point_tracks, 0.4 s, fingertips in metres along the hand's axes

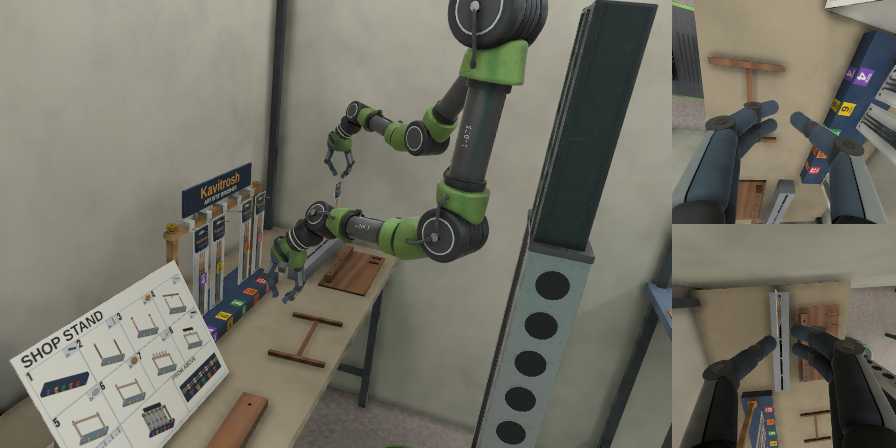R 13 -189 1860, -1 87 48, 95 15 -26, 16, tips 0 -17 146, 12 16 147, -12 16 147. L -136 175 1279, -20 90 38, -96 -26 12, 13, tips 0 16 145, 12 -14 147, -12 -14 147. Base. Camera 794, 10 -93 -36
0: (338.8, 139.9, 1.802)
1: (333.8, 170.7, 1.865)
2: (343.1, 171.9, 1.856)
3 thumb: (0.000, -0.017, 0.146)
4 index: (0.012, 0.016, 0.147)
5 middle: (-0.012, 0.016, 0.147)
10: (288.5, 250.4, 1.233)
11: (274.5, 290.8, 1.281)
12: (286.9, 294.4, 1.277)
13 thumb: (0.000, 0.016, 0.145)
14 index: (0.012, -0.014, 0.147)
15 middle: (-0.012, -0.014, 0.147)
base: (0.000, 0.000, 0.000)

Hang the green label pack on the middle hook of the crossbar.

0: (339.3, 142.7, 1.825)
1: (333.9, 172.7, 1.889)
2: (343.0, 174.4, 1.877)
3 thumb: (0.000, -0.018, 0.146)
4 index: (0.012, 0.015, 0.147)
10: (288.4, 250.5, 1.233)
11: (274.3, 290.9, 1.281)
12: (286.9, 294.5, 1.277)
14 index: (0.012, -0.015, 0.147)
15 middle: (-0.012, -0.015, 0.147)
